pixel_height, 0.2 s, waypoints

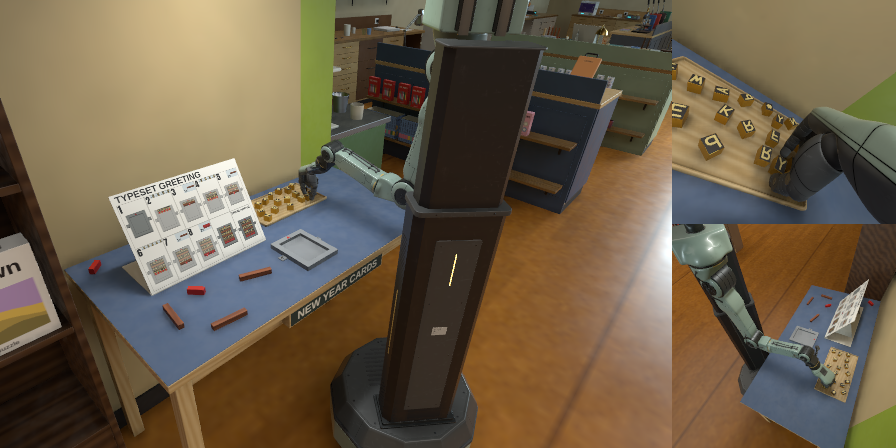R -82 801 1570, -2 100 3, -60 -4 80, 18, tips 20 30 149, 20 82 150, 8 52 89, -13 48 80. Base. Camera 835, 2 51 86, 100 -4 0

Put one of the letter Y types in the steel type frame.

R307193029500500500499t500501500i500500500m500500500r500500500 B500500500
